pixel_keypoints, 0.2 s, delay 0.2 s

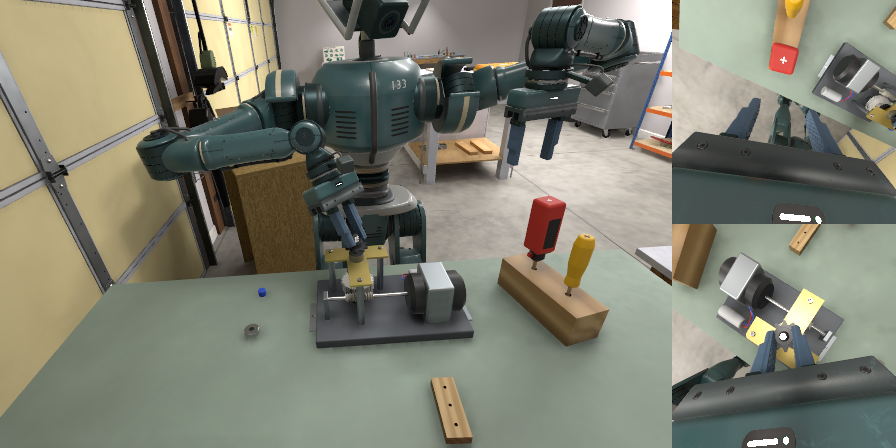R 36 26 663, 42 90 11, -68 40 -61, 22. L 368 -130 646, 6 87 49, -96 18 -19, 64. Base. Camera 526, -6 -87 -49

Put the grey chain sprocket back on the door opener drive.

R492448514521527503514534524 L706296500 B500500500
